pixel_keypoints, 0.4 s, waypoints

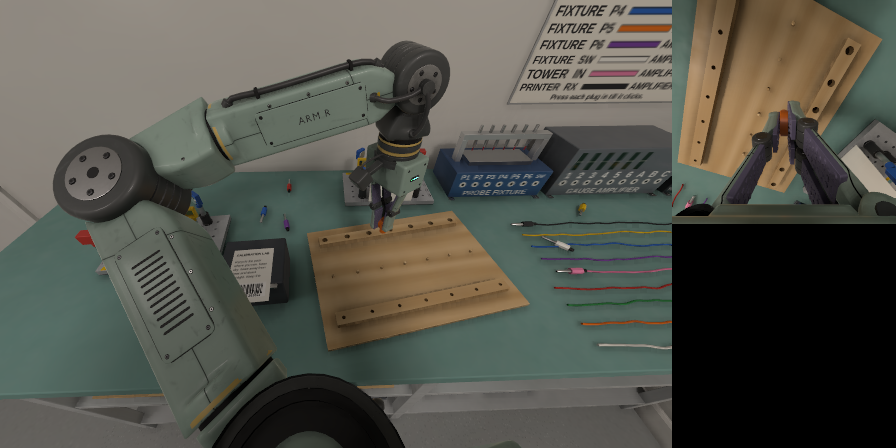R 95 -7 475, 1 71 70, -57 -57 58, 7. Base. Camera 451, 0 -71 -70

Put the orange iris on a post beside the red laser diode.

R460403470471490483462484467 B500500500
